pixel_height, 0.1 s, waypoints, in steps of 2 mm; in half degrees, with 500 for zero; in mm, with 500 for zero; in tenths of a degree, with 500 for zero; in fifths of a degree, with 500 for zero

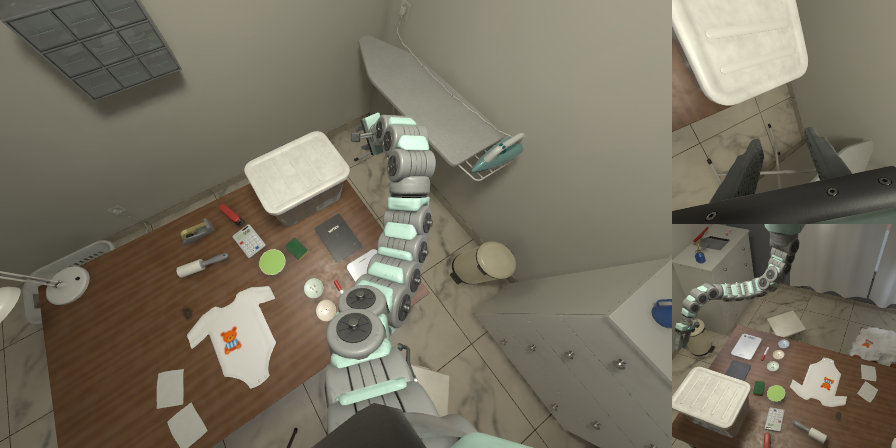R 95 635 577, -21 77 60, -36 -63 68, 52. Base. Head -31 69. Camera 1833, 0 93 36, 100 0 0

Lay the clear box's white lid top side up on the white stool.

R357139587521480484500 B500500500
